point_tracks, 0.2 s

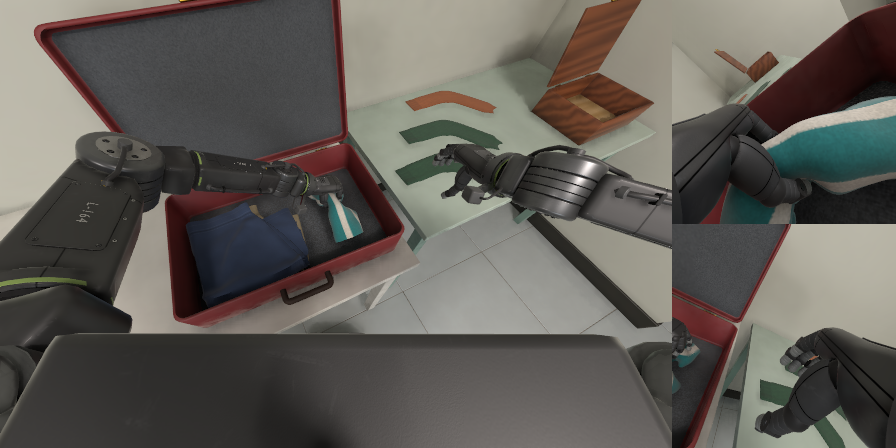R 215 -94 476, -19 26 95, -8 -97 25, 58, tips 12 4 105, 17 74 105, 3 74 105, -10 74 102, -23 74 92. L 5 -67 713, 29 45 84, -88 48 4, 15, tips 16 -11 104, 18 -40 105, 3 -38 106, -10 -39 102, -23 -69 92. Base. Head 0 60. Camera 1415, 0 -50 -87
0: (489.4, 141.8, 0.362)
1: (444.9, 194.5, 0.466)
2: (437.6, 159.1, 0.485)
3: (0.012, 0.004, 0.105)
4: (0.017, 0.074, 0.105)
5: (0.003, 0.074, 0.105)
6: (-0.010, 0.074, 0.102)
7: (-0.023, 0.074, 0.092)
10: (323.7, 176.4, 0.612)
11: (331.7, 203.7, 0.714)
12: (341.8, 198.1, 0.713)
13: (0.016, -0.011, 0.104)
14: (0.018, -0.040, 0.105)
15: (0.003, -0.038, 0.106)
16: (-0.010, -0.039, 0.102)
17: (-0.023, -0.069, 0.092)
base: (0.000, 0.000, 0.000)
head: (0.002, 1.048)

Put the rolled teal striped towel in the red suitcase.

0: (489.6, 141.9, 0.362)
1: (445.0, 194.6, 0.466)
2: (437.6, 159.1, 0.485)
4: (0.017, 0.075, 0.105)
6: (-0.010, 0.075, 0.102)
7: (-0.024, 0.076, 0.091)
10: (327.6, 177.3, 0.625)
11: (335.6, 204.0, 0.725)
12: (341.4, 201.0, 0.725)
13: (0.013, -0.024, 0.103)
14: (0.017, -0.033, 0.102)
15: (0.003, -0.036, 0.104)
16: (-0.010, -0.038, 0.102)
head: (0.000, 1.048)
